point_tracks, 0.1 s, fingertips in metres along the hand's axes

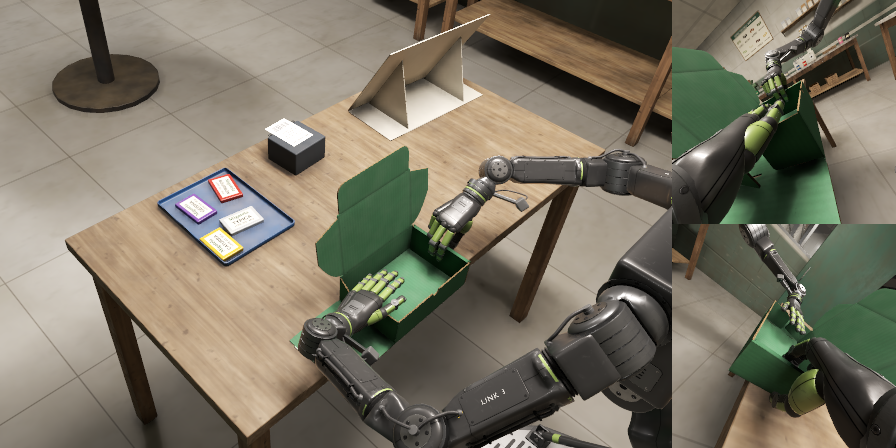R 253 64 1509, -29 82 50, -68 19 -71, 34, tips 15 22 125, 24 71 126, 6 71 126, -10 41 74, -21 39 59. L 95 211 1399, 35 40 85, -47 86 -21, 29, tips 56 -104 73, 27 -143 97, 4 -153 102, -17 -145 97, -40 -122 87. Base. Camera 1921, 5 -72 -69
0: (462.5, 207.8, 1.449)
1: (449.0, 247.7, 1.528)
2: (436.0, 252.7, 1.490)
3 thumb: (0.015, 0.022, 0.125)
4 index: (0.024, 0.071, 0.126)
5 middle: (0.006, 0.071, 0.126)
6 ring: (-0.010, 0.041, 0.074)
7 little: (-0.021, 0.039, 0.059)
10: (361.0, 304.1, 1.297)
11: (373.4, 330.1, 1.394)
12: (383.7, 310.0, 1.404)
13 thumb: (0.056, -0.104, 0.073)
14 index: (0.027, -0.143, 0.097)
15 middle: (0.004, -0.153, 0.102)
16 ring: (-0.017, -0.145, 0.097)
17 little: (-0.040, -0.122, 0.087)
base: (0.000, 0.000, 0.000)

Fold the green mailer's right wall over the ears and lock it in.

0: (461.3, 207.5, 1.445)
1: (448.5, 247.7, 1.523)
2: (435.6, 252.9, 1.486)
4 index: (0.024, 0.072, 0.126)
5 middle: (0.005, 0.070, 0.125)
6 ring: (-0.010, 0.043, 0.078)
7 little: (-0.021, 0.039, 0.060)
10: (361.1, 304.7, 1.297)
11: (373.3, 330.6, 1.394)
12: (383.7, 310.3, 1.405)
13 thumb: (0.054, -0.104, 0.074)
17 little: (-0.040, -0.124, 0.084)
